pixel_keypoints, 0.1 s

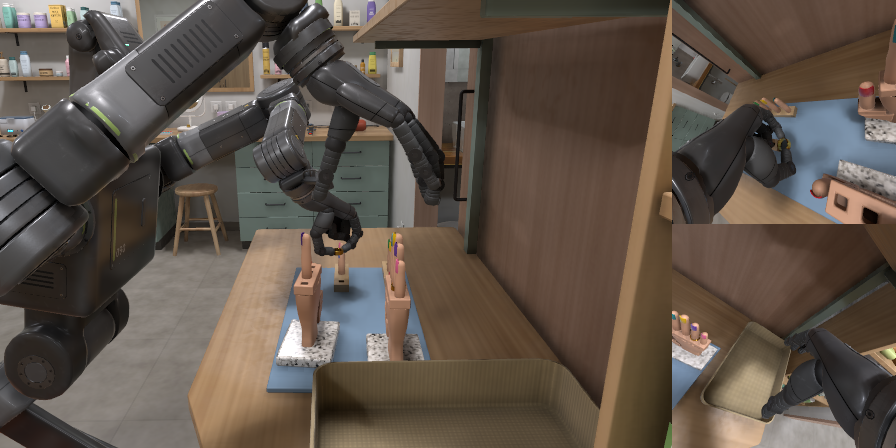R 41 -36 556, 1 96 29, 100 0 -5, 96, tips 15 -12 123, 21 106 124, 4 106 125, -13 107 122, -28 104 102. L 2 58 962, 1 96 30, -80 18 -57, 9, tips 18 -30 106, 18 -63 108, 6 -45 65, -10 -42 57, -22 -41 52. Camera 475, -1 -95 -30

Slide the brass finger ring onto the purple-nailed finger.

R538277500 L489429449485529455495526447t500498499i501504498m500500500r500500500l500500500
